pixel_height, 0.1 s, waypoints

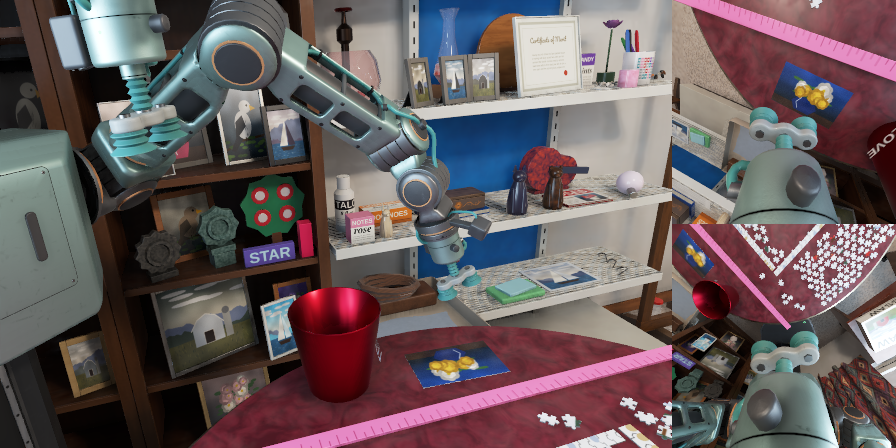R -149 59 369, 5 100 3, -20 4 -98, 40. L 182 374 685, 32 95 -1, -89 30 -34, 40. Camera 504, -2 34 94, 100 6 0

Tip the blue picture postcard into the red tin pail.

R151143445 L466323067504511531500
